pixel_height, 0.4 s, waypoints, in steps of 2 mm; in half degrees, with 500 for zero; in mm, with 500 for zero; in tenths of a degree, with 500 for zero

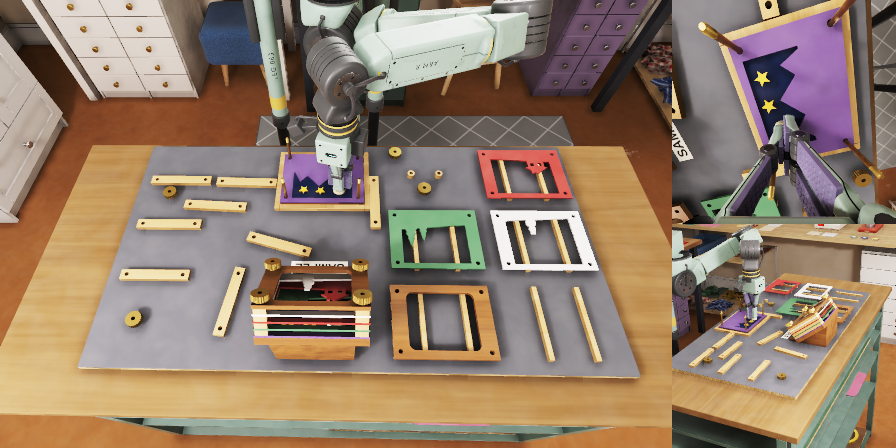R -5 602 468, 0 100 0, 28 0 96, 0. Base. Camera 1508, -2 85 53, 100 2 0

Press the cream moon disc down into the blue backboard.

R338184448501500500501 B500500500
